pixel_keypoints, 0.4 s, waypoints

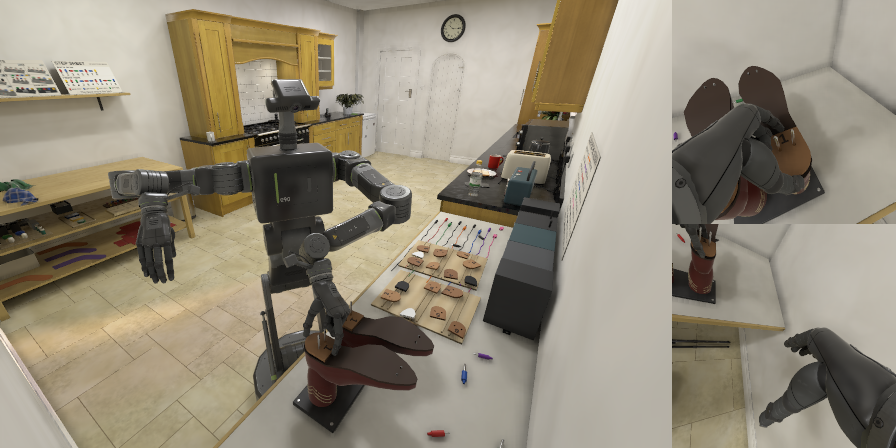R -437 107 817, 1 90 44, 34 41 -85, 96, tips 15 -12 123, 21 106 124, 4 106 125, -13 107 122, -28 104 102. L -36 277 733, -28 96 4, -79 -25 56, 50, tips 15 -2 124, 15 -91 125, 6 -45 63, -10 -41 56, -22 -41 51. Base. Camera 778, 0 -90 -44

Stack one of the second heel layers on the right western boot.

R323498500 L505556471480620480505640465t500505500i500495500m500500506r500500504l500502504 B500500500
